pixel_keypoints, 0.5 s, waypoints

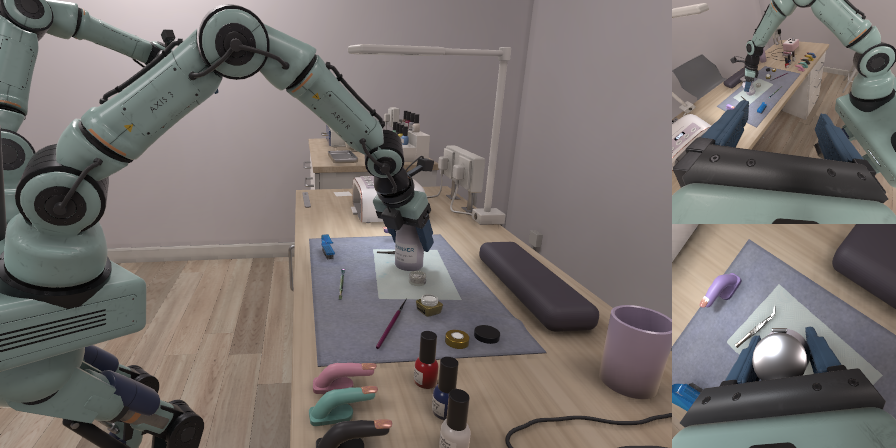R 158 31 899, 34 68 65, 77 20 -61, 59. L -335 -306 1024, 58 59 -56, -81 44 -38, 94. Camera 380, -1 -95 -32

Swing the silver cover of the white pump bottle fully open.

R561461500556515505596531494 L338274500
